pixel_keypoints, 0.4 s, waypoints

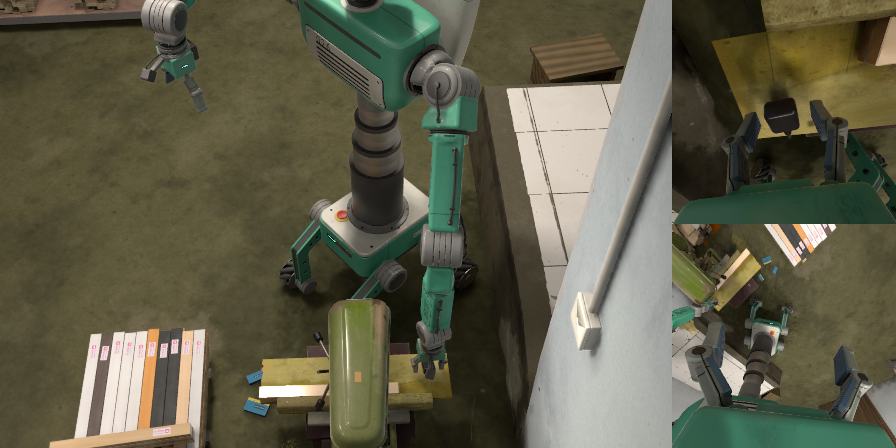R -339 -289 1797, 5 63 78, -63 -58 51, 116. L 266 410 2291, 2 59 81, -99 11 -5, 62. Base. Camera 2330, -5 -63 -77

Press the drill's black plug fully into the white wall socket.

R339245500367331500334286500 L593682500583712500597709499 B500500500
